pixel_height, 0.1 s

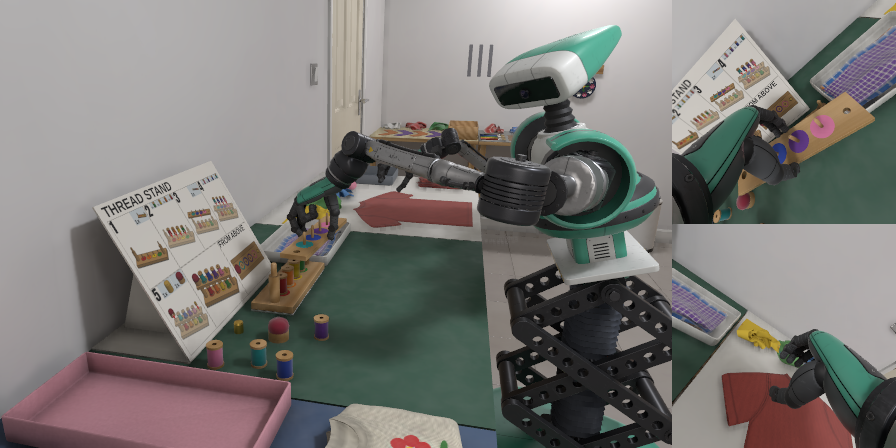R 172 367 1605, -38 92 12, -87 -40 28, 47, tips 14 16 124, 21 78 125, 4 78 125, -13 78 122, -28 80 110. L -40 359 1092, 1 100 3, 94 0 -34, 50, tips 16 -14 124, 24 -80 125, 6 -80 125, -10 -43 56, -22 -42 50. Base. Camera 496, 0 30 95, 100 -1 0

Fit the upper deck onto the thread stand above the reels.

R389182129t500500500i500500500r500501500l500500500 L305232135500495500485t502470493i499515498m499515497r500500500l500500500
